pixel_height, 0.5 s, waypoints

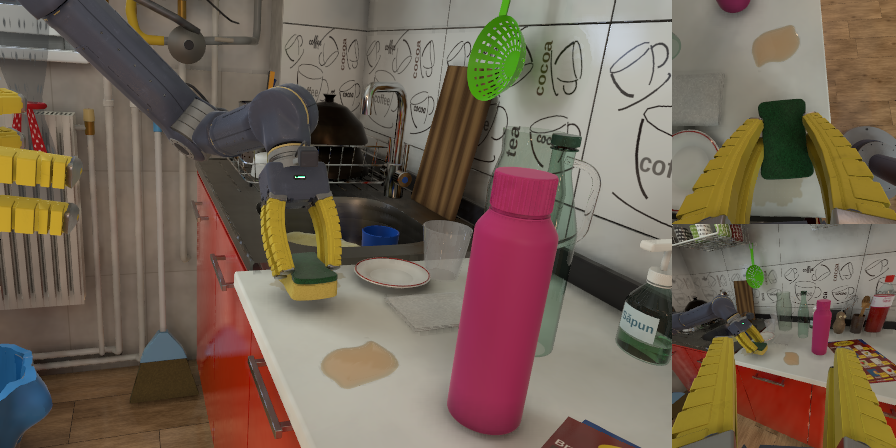R -192 79 374, 76 7 65, 63 17 -76, 110. L -19 288 712, 22 83 -51, -92 0 -40, 48. Camera 337, 2 29 96, 100 -8 0

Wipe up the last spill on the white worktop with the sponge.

R047152258 L367303049500475500498
